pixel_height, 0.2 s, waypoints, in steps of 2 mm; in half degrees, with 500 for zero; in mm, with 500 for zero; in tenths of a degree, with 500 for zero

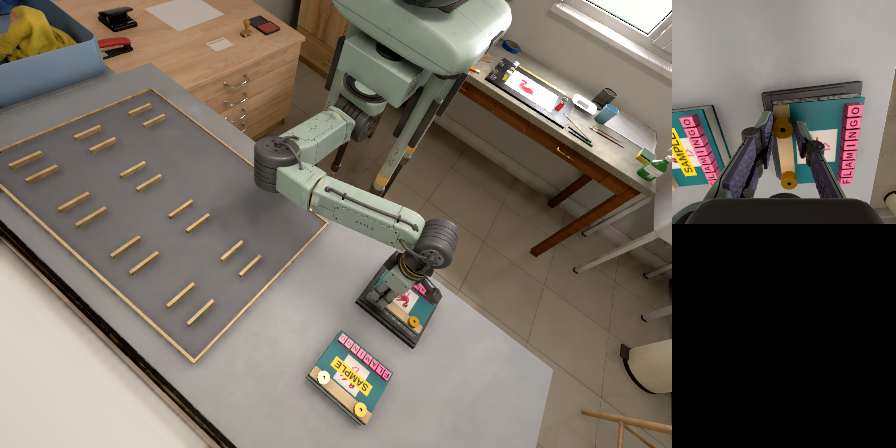R 307 696 301, 0 100 1, 69 0 73, 28. Base. Camera 1554, 21 80 55, 97 -26 0

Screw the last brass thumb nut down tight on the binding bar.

R384292429500537500472 B500500500
